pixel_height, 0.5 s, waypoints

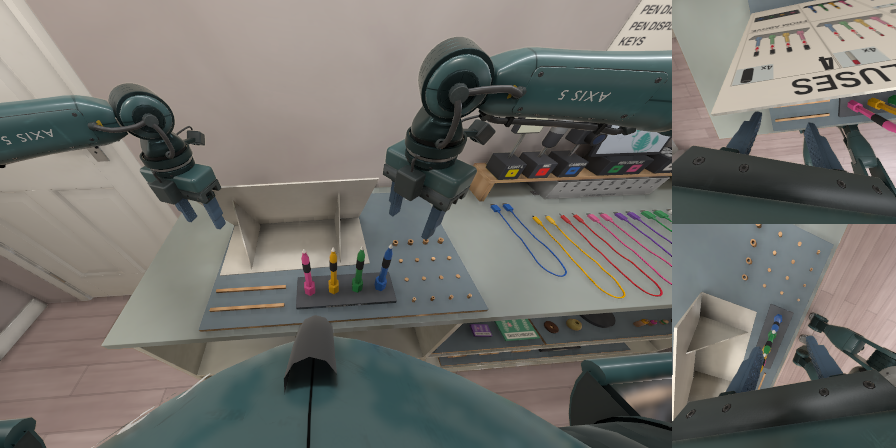R 129 269 275, 5 100 5, 62 1 -78, 60. L -271 323 333, -1 100 1, 96 1 -29, 60. Base. Head -4 46. Camera 556, 0 71 70, 100 0 0

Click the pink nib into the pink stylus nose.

R454225270495500506500 L204218233500500500500 B500500500 E501500
